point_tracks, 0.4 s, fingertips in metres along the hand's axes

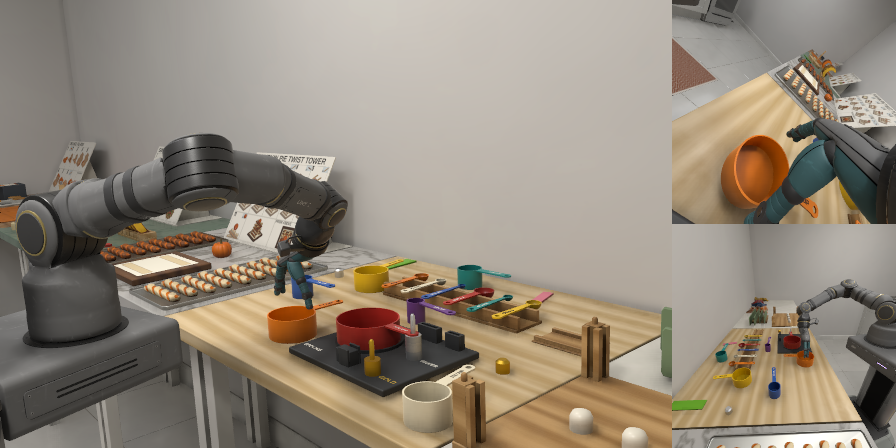R -79 138 1278, 5 98 21, -54 -15 83, 81, tips 13 -19 99, 17 96 101, 3 98 100. Base. Camera 444, -6 -98 -19
0: (288.3, 234.4, 1.253)
1: (305.9, 304.2, 1.236)
2: (279.5, 291.2, 1.319)
3 thumb: (0.013, -0.019, 0.099)
4 index: (0.017, 0.096, 0.101)
5 middle: (0.003, 0.098, 0.100)
base: (0.000, 0.000, 0.000)

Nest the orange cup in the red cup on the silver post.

0: (285.9, 235.4, 1.258)
1: (303.8, 304.9, 1.241)
2: (276.1, 292.3, 1.323)
4 index: (0.017, 0.098, 0.099)
5 middle: (0.004, 0.098, 0.101)
